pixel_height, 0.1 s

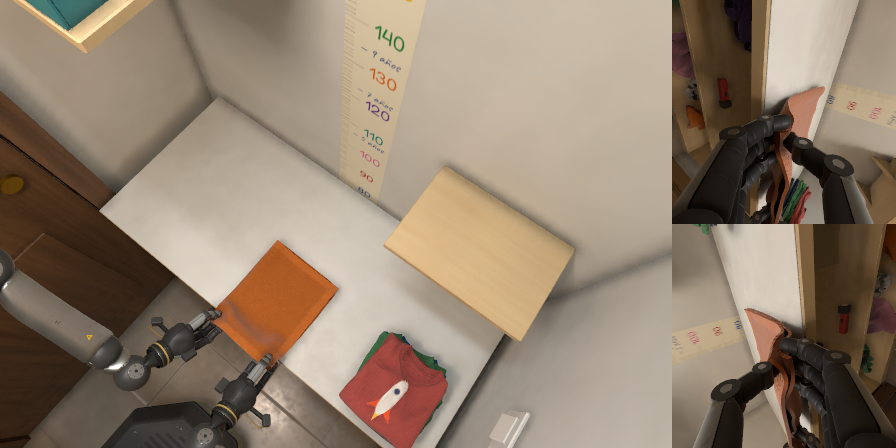R -166 1132 60, 45 51 74, -37 85 -37, 3, tips 0 -9 143, 23 5 145, 0 12 147, -23 6 145. L -303 1134 169, 61 51 61, 27 -85 45, 2, tips 0 7 144, 23 -2 144, 0 -13 148, -23 -6 145. Base. Camera 1176, 1 94 35, 100 -1 0

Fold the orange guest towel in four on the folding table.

R268355063500499502497t500511495i500497499m500491497r500497499 L217311061499500501498t500488494i500500500m500512496r500505498 B500500500
